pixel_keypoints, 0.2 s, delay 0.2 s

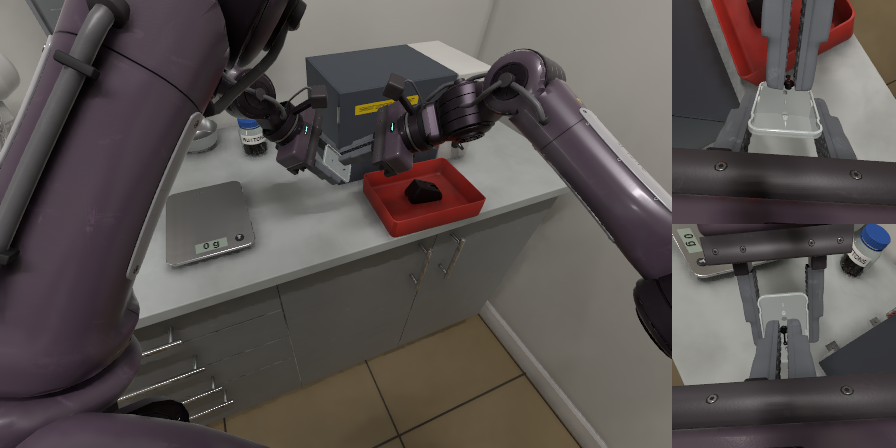R 20 -124 557, -77 15 62, 13 -91 39, 6. L -2 -111 596, 62 38 68, -13 91 -39, 45. Camera 481, 0 -70 -72

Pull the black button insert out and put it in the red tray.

R573364497512404501513390498 L452360503495431507498396500
